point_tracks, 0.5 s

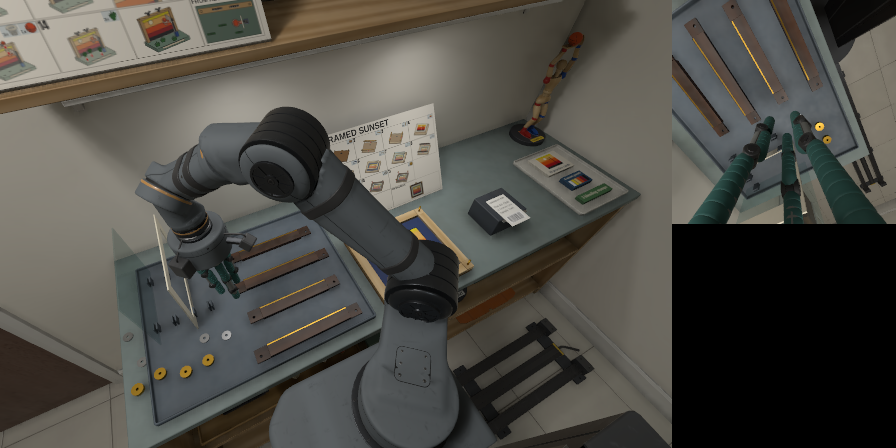R -239 141 726, 8 66 74, 65 53 -54, 30. Base. Head -26 50. Camera 826, 0 -64 -77
0: (209.6, 254.2, 0.637)
1: (224.1, 278.7, 0.740)
2: (234.5, 292.9, 0.713)
base: (0.000, 0.000, 0.000)
head: (-0.447, 0.879)

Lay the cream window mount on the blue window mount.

0: (153.4, 278.1, 0.579)
1: (170.8, 301.1, 0.680)
2: (186.3, 313.8, 0.662)
head: (-0.445, 0.879)
